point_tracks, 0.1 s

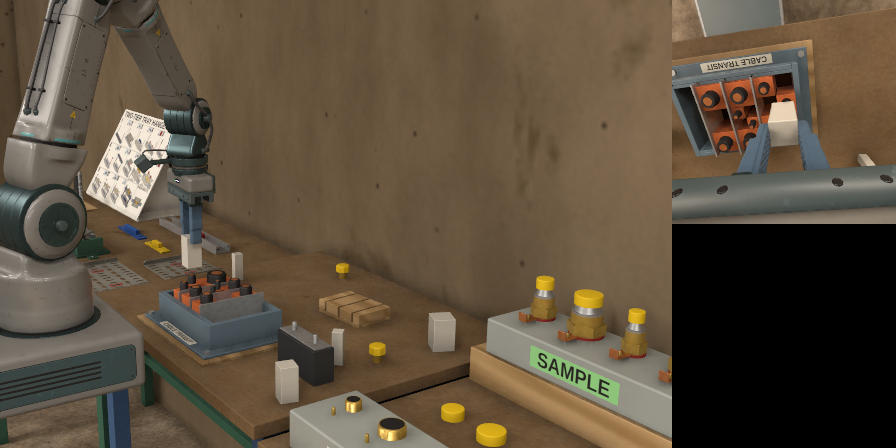R -271 20 1711, -1 96 27, -52 -23 82, 28. Base. Camera 629, 1 -97 -26
0: (188.5, 171.2, 1.679)
1: (195.8, 236.9, 1.692)
2: (185.7, 230.7, 1.731)
base: (0.000, 0.000, 0.000)

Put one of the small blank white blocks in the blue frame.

0: (194.4, 178.1, 1.665)
1: (198.7, 242.5, 1.687)
2: (194.1, 240.0, 1.703)
